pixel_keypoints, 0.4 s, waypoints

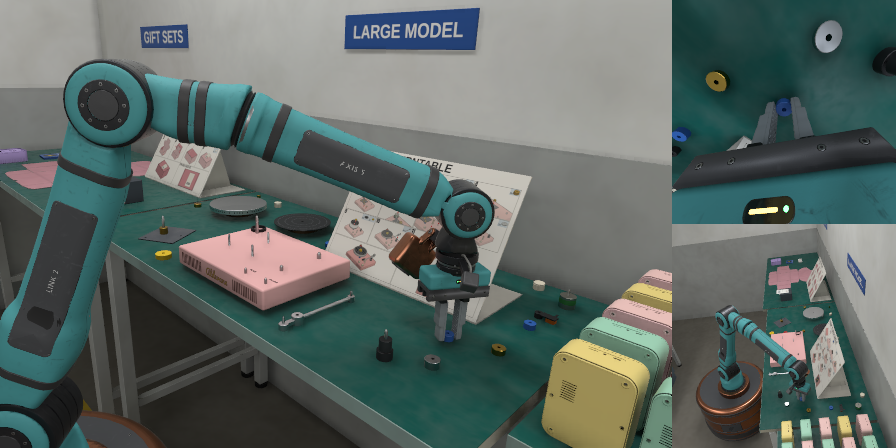R 196 188 879, -3 95 30, -97 4 -24, 21. Base. Camera 460, 3 -95 -30

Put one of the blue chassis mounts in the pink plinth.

R586522522586616518576617524 B500500500
